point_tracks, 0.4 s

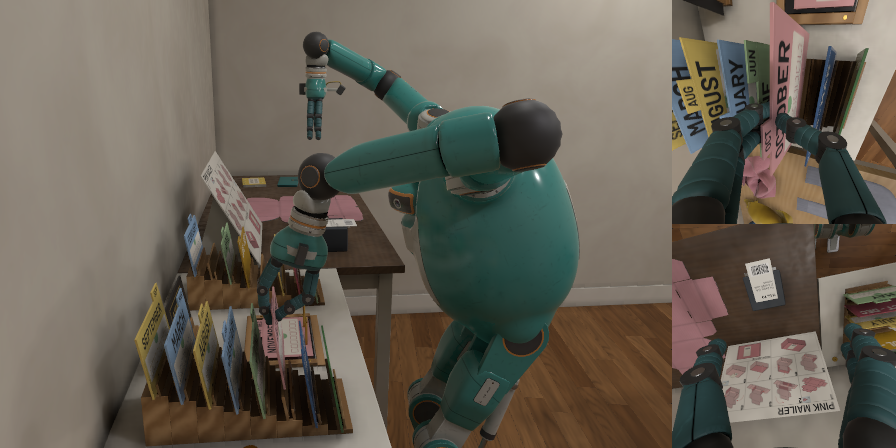R -58 -266 1650, -1 96 28, -3 28 -96, 126, tips 0 -75 146, 12 74 147, -12 74 147. L -90 145 937, -29 93 24, 95 25 18, 0, tips 0 -2 142, 12 -14 150, -12 -14 149. Base. Camera 576, 1 -96 -28
0: (314.8, 87.0, 1.616)
1: (316.1, 126.8, 1.720)
2: (313.1, 133.4, 1.580)
3: (0.000, -0.075, 0.146)
4: (0.012, 0.074, 0.147)
5: (-0.012, 0.074, 0.147)
10: (299.9, 244.2, 0.907)
11: (285.6, 313.3, 0.938)
12: (273.6, 310.6, 0.935)
13: (0.000, -0.002, 0.142)
14: (0.012, -0.014, 0.150)
15: (-0.012, -0.014, 0.149)
base: (0.000, 0.000, 0.000)

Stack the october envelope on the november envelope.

0: (314.6, 87.1, 1.616)
1: (315.9, 127.0, 1.720)
2: (312.9, 133.6, 1.580)
10: (271.2, 207.3, 0.954)
11: (276.0, 275.1, 0.988)
12: (264.3, 275.1, 0.986)
13: (0.000, -0.010, 0.139)
14: (0.012, 0.002, 0.142)
15: (-0.012, 0.001, 0.143)
